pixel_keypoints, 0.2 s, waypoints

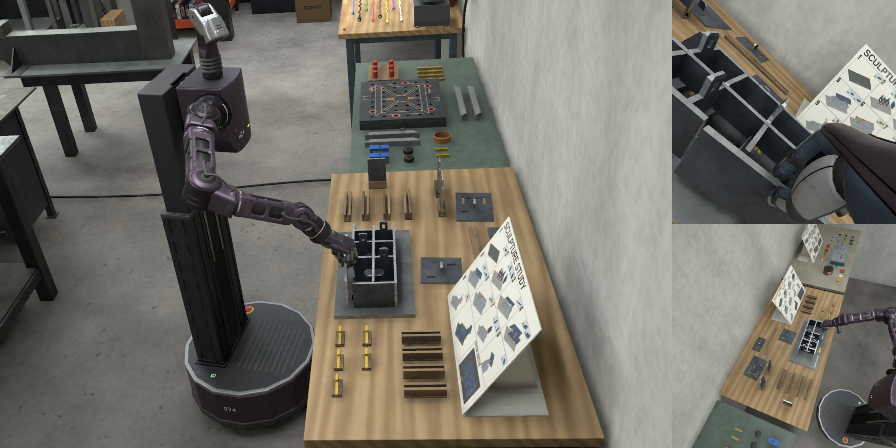R 27 108 1877, 13 82 55, 99 -8 -12, 0, tips 12 32 104, 20 44 106, 5 45 105, -8 34 52, -17 32 46. Base. Camera 1246, -7 -83 -56

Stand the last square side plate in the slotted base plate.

R505503500505556501515555500t508542469i492476486m499482487r500500500l500500500
